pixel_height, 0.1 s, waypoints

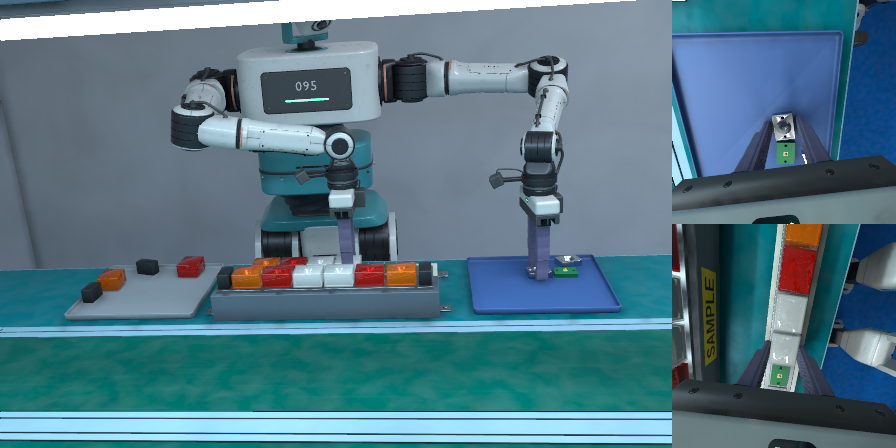R -15 618 1527, 1 100 0, 11 0 99, 45. L 375 639 1464, 1 100 0, -2 0 100, 44. Base. Camera 659, -2 33 94, 100 7 0

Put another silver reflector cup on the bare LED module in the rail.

R348266025500500500490 L537268019500500500459 B500500500
